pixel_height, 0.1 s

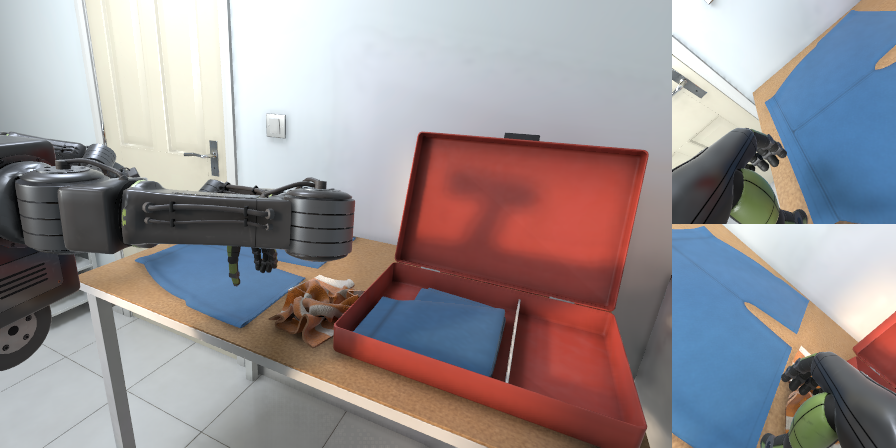R -184 398 796, 0 100 1, 45 -1 89, 65, tips 15 11 125, 21 93 126, 4 88 125, -12 89 122, -28 90 108. L -525 385 1065, 0 100 0, -46 0 -89, 65, tips 15 -11 125, 21 -93 126, 4 -88 125, -12 -89 121, -28 -90 108. Base. Camera 501, 1 33 95, 100 -4 0

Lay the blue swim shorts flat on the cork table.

R241285079500501500496t500498500i500492499m500496500r500496500l500497501 L147233083500502500495t500501500i500508499m500504500r500504500l500503501 B500500500
